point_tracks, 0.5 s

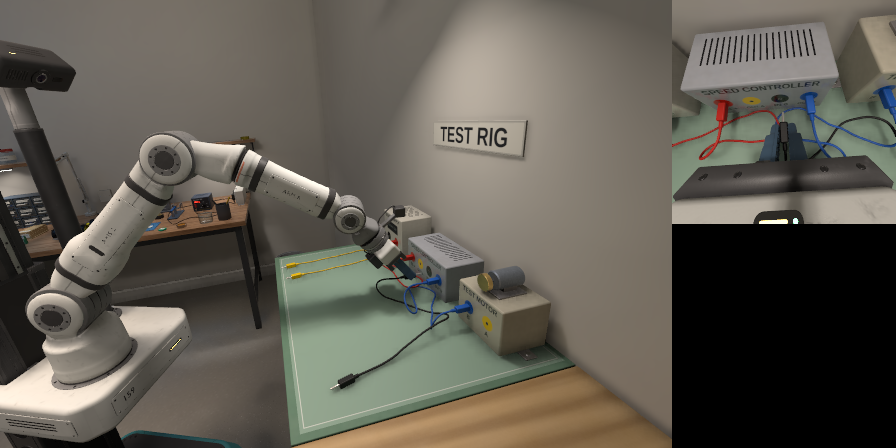R 180 121 770, 68 64 37, 22 30 -93, 11. Camera 442, -9 -94 -33
0: (377.0, 241.9, 0.726)
1: (404.6, 268.8, 0.785)
2: (410.1, 274.4, 0.756)

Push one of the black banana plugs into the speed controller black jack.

0: (379.4, 241.3, 0.729)
1: (407.8, 269.1, 0.782)
2: (411.4, 272.7, 0.763)
